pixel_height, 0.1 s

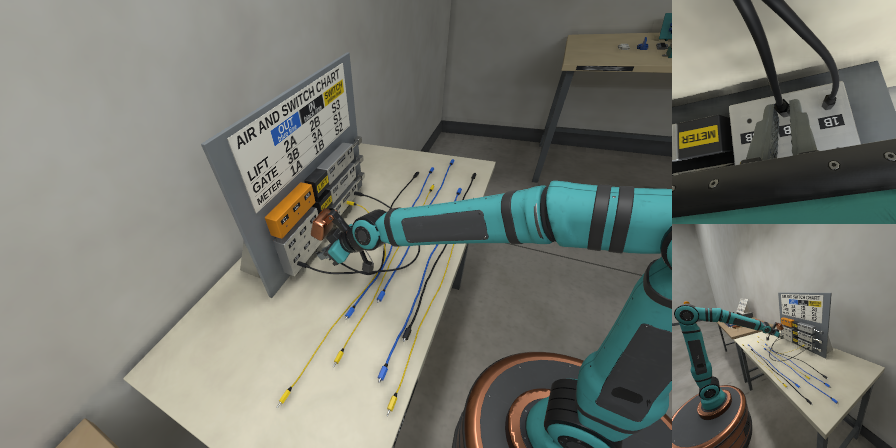R -126 677 659, -66 66 36, -48 -1 -88, 14. Camera 756, -9 65 75, 99 13 0

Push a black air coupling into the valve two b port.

R318251073501501500486
